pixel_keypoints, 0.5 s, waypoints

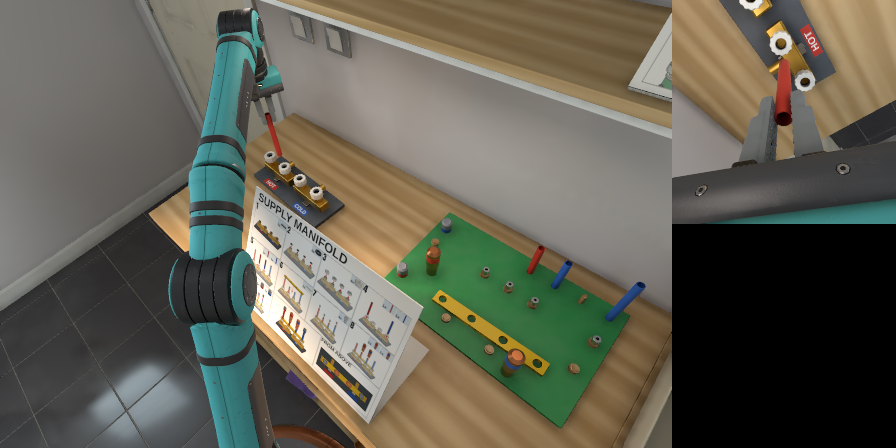R -174 -273 1016, 13 61 78, -92 36 -13, 14. Base. Camera 833, -13 -61 -78

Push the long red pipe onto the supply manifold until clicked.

R404271528423330525414336526 B500500500
